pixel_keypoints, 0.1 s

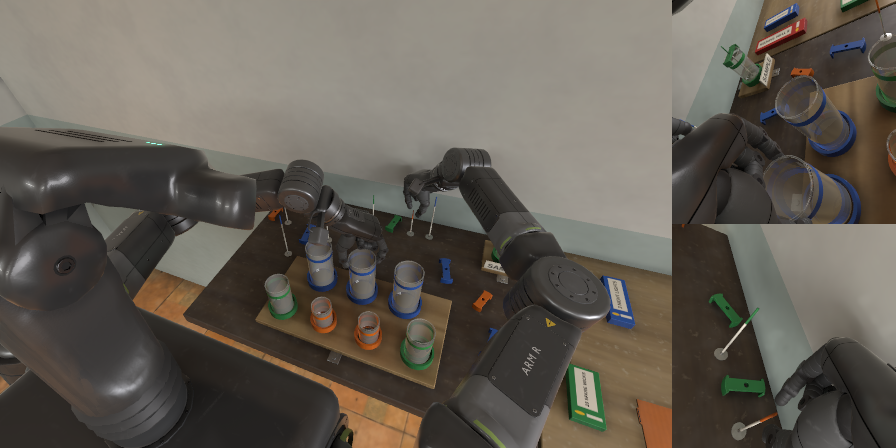R 199 -41 857, 3 69 72, -45 -64 63, 10, tips 15 27 124, 15 62 125, 7 44 74, -10 40 66, -22 39 59. L 56 76 701, 5 74 68, -99 12 -5, 35, tips 16 -12 124, 15 -79 125, 7 -45 63, -10 -43 56, -22 -42 51. Base. Camera 652, -6 -73 -68

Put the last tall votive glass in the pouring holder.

R583421504579480506574473501t500504500i500499500m500500500r500500501l500501501 L526489500517554500534551499t501482497i502518497m500500500r500500500l500500500 B500500500
